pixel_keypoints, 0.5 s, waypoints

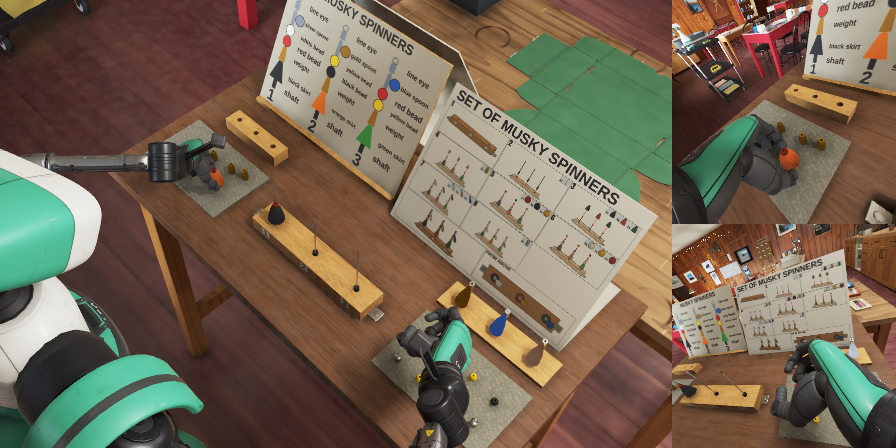R 129 157 1170, -47 -19 86, 81 -46 35, 11, tips 18 28 106, 18 65 107, 6 43 74, -10 40 66, -22 39 60. L -251 -97 1516, 34 50 80, 24 77 -59, 20, tips 15 -22 124, 15 -72 125, 7 -43 74, -10 -40 66, -21 -39 60. Base. Camera 1181, 1 -60 -80

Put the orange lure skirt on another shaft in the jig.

R626683500573652501586639499t500500500i500499500m500500500r500500501l501500501 L349377500378436502376420498t500493500i500508500m500500500r500500499l500500500 B500500500
